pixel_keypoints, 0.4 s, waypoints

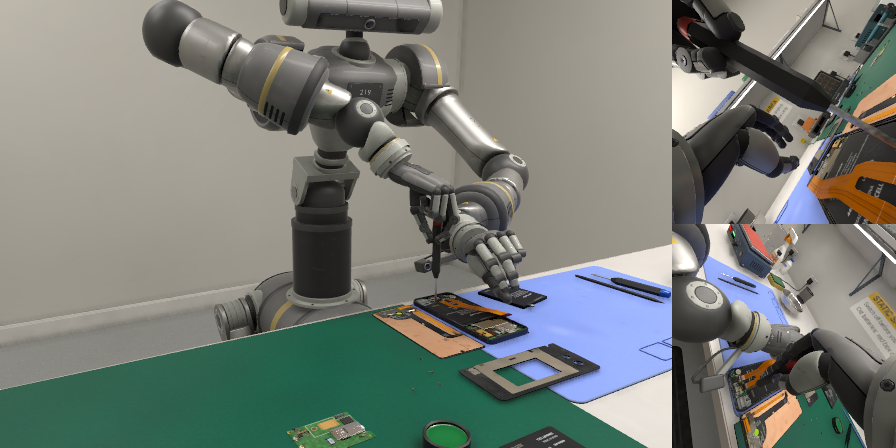R 145 17 768, 10 99 10, 91 -5 -41, 1, tips 13 32 104, 20 46 105, 4 46 104, -8 36 47, -19 35 43. L 226 86 695, 30 73 -62, 15 60 78, 19, tips 13 -24 104, 20 -55 105, 6 -55 105, -8 -34 56, -18 -32 50. Camera 298, 0 -97 -23

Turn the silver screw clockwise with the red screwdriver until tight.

R591400501591523500603522501t503510497i499493498m500494497r500500500l500500500 L628498499666608502671583497t500501500i501500500m500500500r500500500l500500500
